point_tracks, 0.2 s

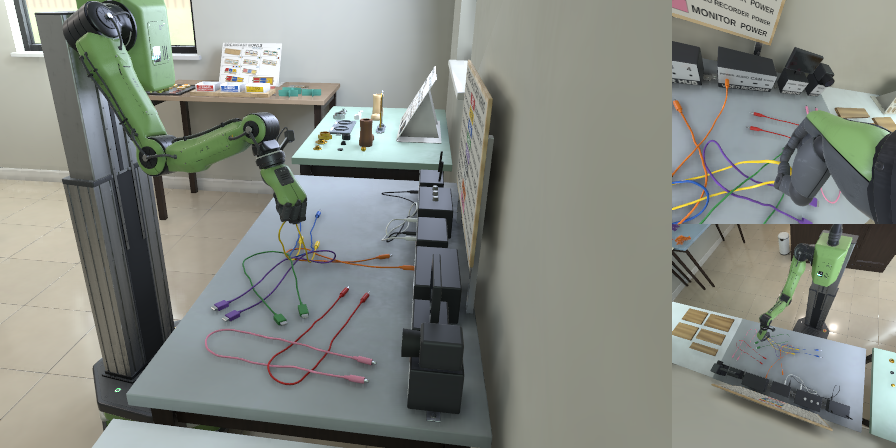R -106 -3 1208, -11 81 58, 65 49 -57, 0, tips 17 35 106, 20 48 108, 7 45 63, -10 43 55. Base. Camera 663, 0 -91 -41
0: (291.8, 176.5, 1.139)
1: (286.0, 219.6, 1.213)
2: (291.3, 223.9, 1.202)
3: (0.017, 0.035, 0.106)
4: (0.020, 0.048, 0.108)
5: (0.007, 0.045, 0.063)
6: (-0.010, 0.043, 0.055)
base: (0.000, 0.000, 0.000)

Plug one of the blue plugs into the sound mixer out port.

0: (286.3, 148.4, 1.129)
1: (285.1, 194.9, 1.202)
2: (290.6, 198.3, 1.190)
3: (0.020, 0.054, 0.095)
4: (0.024, 0.031, 0.093)
6: (-0.010, 0.043, 0.056)
